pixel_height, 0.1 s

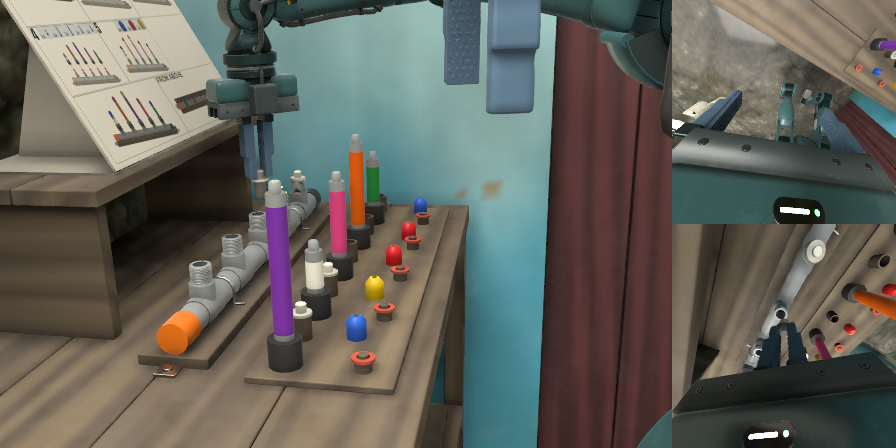R -112 218 982, 1 100 -1, 88 -1 48, 11. L 77 44 407, 0 100 0, -2 0 100, 110. Base. Camera 365, -1 29 96, 100 4 0

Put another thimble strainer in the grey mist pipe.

R254176134500500501498 L482072321 B500500500
